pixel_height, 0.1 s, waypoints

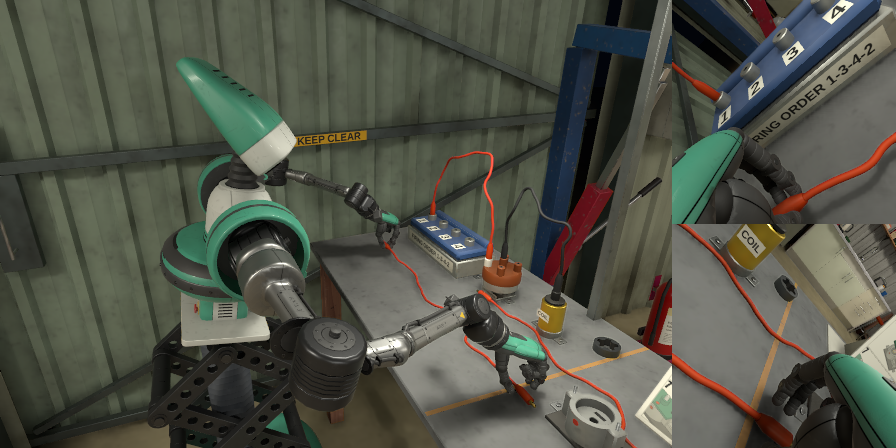R 355 646 691, 15 97 -17, 96 -10 26, 33, tips 15 22 125, 24 71 125, 7 69 126, -10 40 66, -21 39 59. L 155 621 1307, 2 99 12, -91 7 -40, 9, tips 13 -30 124, 23 -53 126, 5 -55 125, -10 -43 56, -22 -42 51. Base. Camera 673, -1 39 92, 100 3 0

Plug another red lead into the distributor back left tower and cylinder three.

R520386019500500500493t500504500i500496500m500496500r500500500l501500500 L387243052500500499491t504474490i498514495m500511495r500500500l500500500 B500501500
